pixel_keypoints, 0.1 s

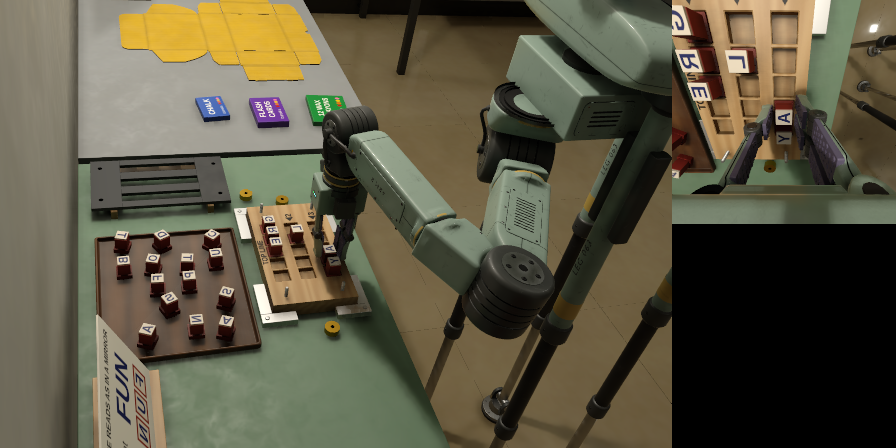R -12 39 1243, -14 76 63, 95 -7 29, 28. Base. Camera 879, 14 -76 -63

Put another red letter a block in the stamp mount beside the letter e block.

R502448497 B500500500
